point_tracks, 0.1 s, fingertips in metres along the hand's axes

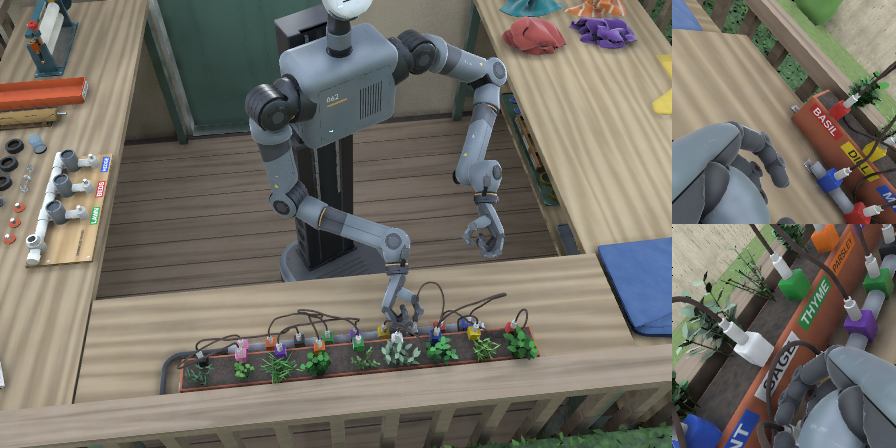R 201 260 1492, 64 76 -13, -76 65 -1, 0, tips 17 34 108, 24 53 109, 6 43 75, -13 41 66. L 377 74 1573, -63 77 -7, -78 -63 4, 14, tips 17 -25 107, 26 -67 109, 6 -44 75, -13 -40 66. Base. Camera 1412, -3 -61 -80
0: (382.4, 287.9, 1.508)
1: (415.7, 321.2, 1.492)
2: (409.8, 326.2, 1.492)
3 thumb: (0.017, 0.034, 0.108)
4 index: (0.024, 0.053, 0.109)
5 middle: (0.006, 0.043, 0.075)
6 ring: (-0.013, 0.041, 0.066)
10: (500.6, 216.1, 1.581)
11: (468.8, 246.3, 1.573)
12: (478.6, 254.2, 1.572)
13 thumb: (0.017, -0.025, 0.107)
14 index: (0.026, -0.067, 0.109)
15 middle: (0.006, -0.044, 0.075)
16 ring: (-0.013, -0.040, 0.066)
base: (0.000, 0.000, 0.000)

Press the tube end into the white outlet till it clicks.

0: (382.4, 288.7, 1.511)
1: (415.6, 321.9, 1.496)
2: (409.6, 327.0, 1.495)
3 thumb: (0.019, 0.045, 0.102)
4 index: (0.023, 0.044, 0.102)
5 middle: (0.006, 0.043, 0.072)
6 ring: (-0.013, 0.041, 0.064)
10: (500.5, 216.2, 1.581)
11: (468.8, 246.4, 1.573)
12: (478.6, 254.2, 1.572)
13 thumb: (0.017, -0.024, 0.108)
14 index: (0.026, -0.068, 0.109)
15 middle: (0.006, -0.044, 0.074)
